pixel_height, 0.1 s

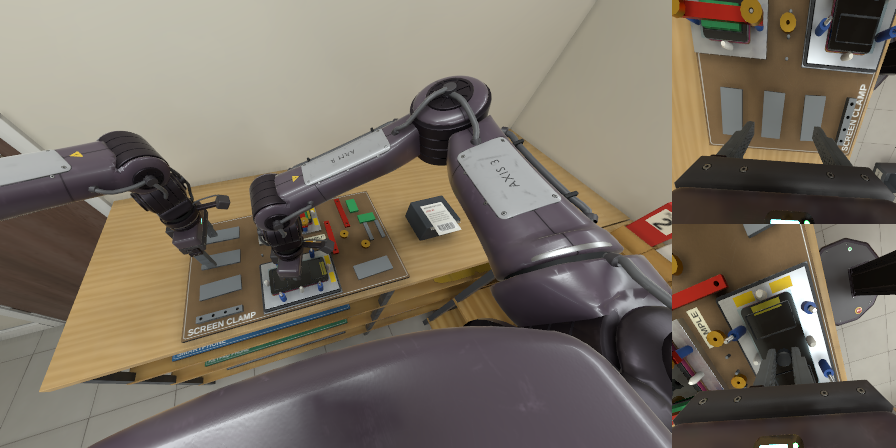R -103 563 252, 0 100 0, 2 0 -100, 21. L -322 507 292, 1 100 0, 28 0 -96, 83. Base. Camera 626, 0 81 59, 100 0 0

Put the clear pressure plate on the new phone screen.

R296270063500500500515 B500500500
